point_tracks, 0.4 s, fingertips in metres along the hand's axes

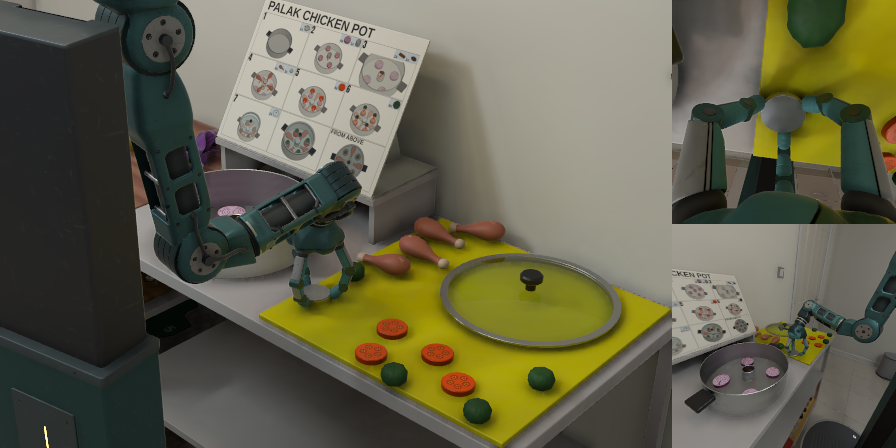R -36 116 1863, -1 89 46, 49 40 -78, 49, tips 0 -34 152, 28 16 151, -29 16 151. Base. Camera 978, 1 -89 -46
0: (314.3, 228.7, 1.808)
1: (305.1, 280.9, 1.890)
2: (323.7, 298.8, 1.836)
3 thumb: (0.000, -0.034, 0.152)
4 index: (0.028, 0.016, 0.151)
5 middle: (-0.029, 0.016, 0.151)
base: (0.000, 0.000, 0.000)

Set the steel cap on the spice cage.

0: (314.0, 220.0, 1.802)
1: (306.7, 274.7, 1.878)
2: (321.4, 288.6, 1.835)
3 thumb: (0.000, -0.019, 0.147)
4 index: (0.010, 0.006, 0.144)
5 middle: (-0.011, 0.006, 0.144)
